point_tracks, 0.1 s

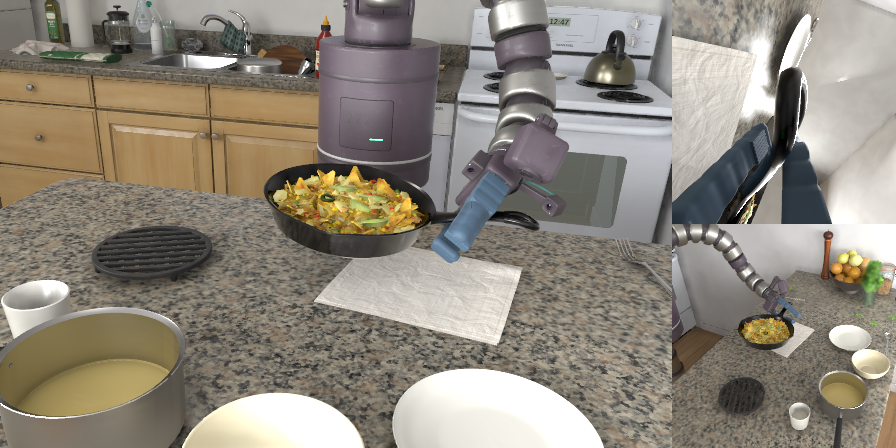R 158 20 799, -50 54 -67, 40 -54 -74, 21. Camera 1349, 3 -92 -39
0: (487.3, 191.1, 0.879)
1: (447.7, 246.3, 0.814)
2: (464.9, 229.6, 0.783)

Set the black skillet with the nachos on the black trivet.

0: (466.9, 186.2, 0.871)
1: (421.0, 238.5, 0.808)
2: (435.1, 226.7, 0.782)
